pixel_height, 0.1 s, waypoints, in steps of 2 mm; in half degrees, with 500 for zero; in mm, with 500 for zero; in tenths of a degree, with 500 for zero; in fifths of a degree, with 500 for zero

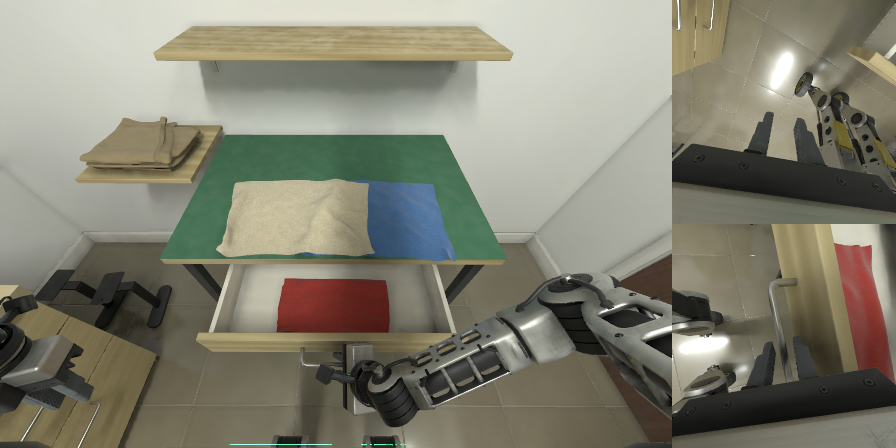R 6 634 118, -38 85 35, -1 -39 92, 26. L -412 464 43, 5 98 -20, 97 0 24, 30. Base. Head 0 50. Camera 1350, 0 77 64, 100 0 0

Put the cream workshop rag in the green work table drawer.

R338364359500500500500 L067395443499500501500 B501500500 E500497
